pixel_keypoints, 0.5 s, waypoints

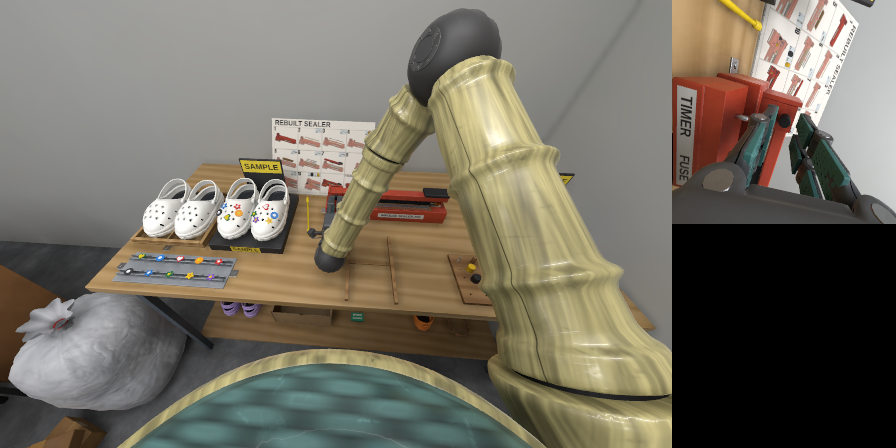R -1 -70 792, 7 -71 70, 0 -71 -71, 27. Base. Camera 609, 0 -70 -71

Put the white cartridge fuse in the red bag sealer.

R531499382532496424533475450 B500500500
